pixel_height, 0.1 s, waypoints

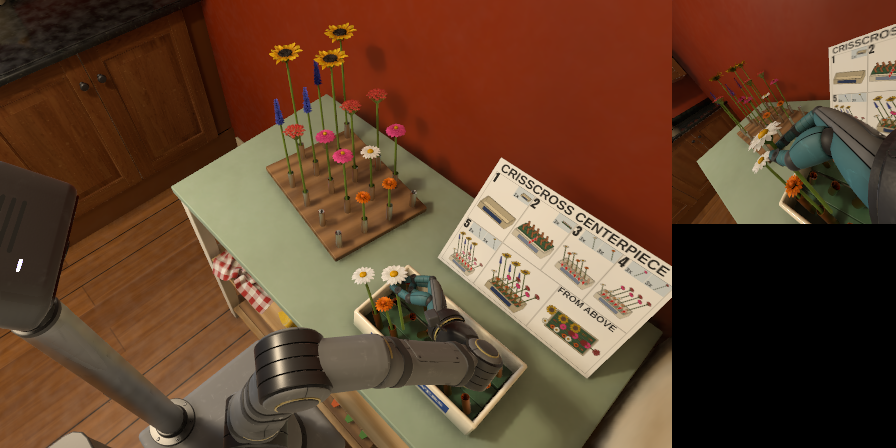R 111 782 417, -81 38 45, 51 10 85, 0, tips 14 31 104, 14 46 105, 5 36 57. Base. Camera 1017, -1 81 58, 100 1 0

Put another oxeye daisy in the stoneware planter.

R396289231500499501500t501504499i501496499m500500501 B501500500
